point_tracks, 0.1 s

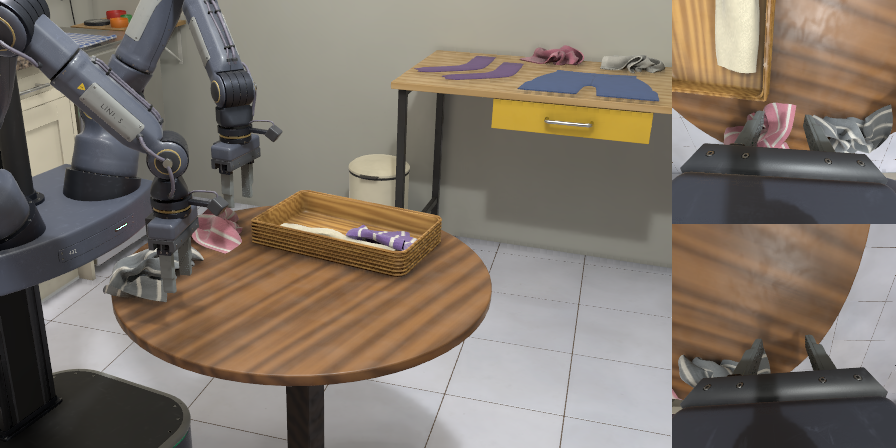R -276 92 1445, 0 92 39, -22 38 -90, 60. L -201 -57 1699, 0 92 38, -45 34 -82, 57. Camera 731, 0 -92 -39
0: (171.6, 212.1, 1.399)
1: (185.5, 266.1, 1.481)
2: (167.7, 286.0, 1.409)
10: (234.6, 139.2, 1.653)
11: (226.8, 201.5, 1.667)
12: (247.5, 189.7, 1.731)

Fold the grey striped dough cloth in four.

0: (164.8, 208.7, 1.431)
1: (175.7, 261.7, 1.513)
2: (164.3, 281.0, 1.441)
10: (234.6, 139.2, 1.653)
11: (227.0, 201.4, 1.667)
12: (247.6, 189.6, 1.730)
